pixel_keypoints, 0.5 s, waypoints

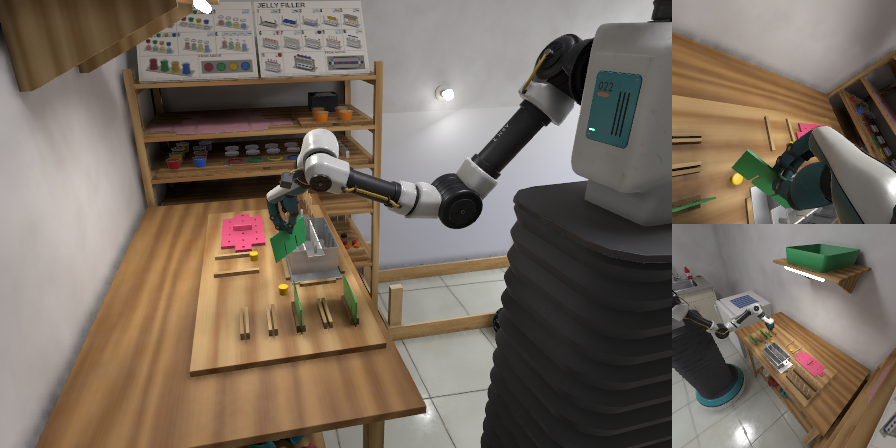R -114 9 1084, 8 88 48, -87 -17 47, 0, tips 15 40 124, 24 53 125, 7 52 126, -10 42 56, -22 41 51. Base. Camera 630, -2 -92 -39

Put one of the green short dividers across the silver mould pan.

R453416582466483576463478582t502517493i499494497m499490495r499500501l501499501 B500500500
